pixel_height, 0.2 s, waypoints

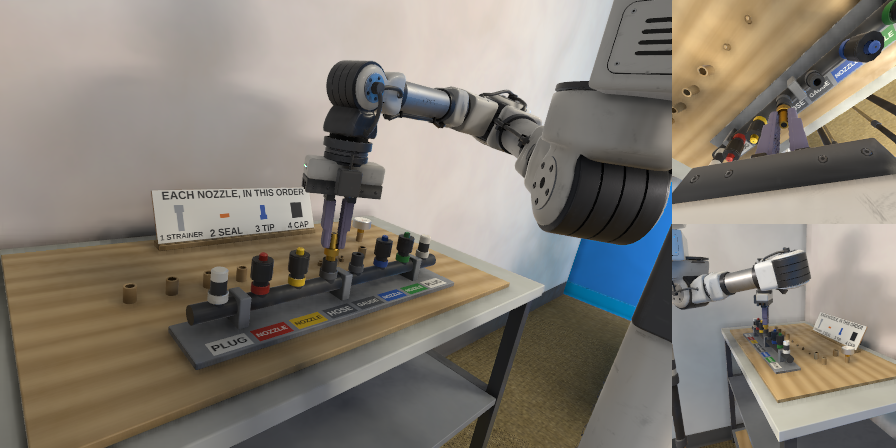R 24 188 572, 0 100 0, 98 0 22, 12. Base. Camera 312, 4 28 96, 99 -14 0

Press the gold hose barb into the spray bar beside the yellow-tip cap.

R332244114500500500488 B500500500
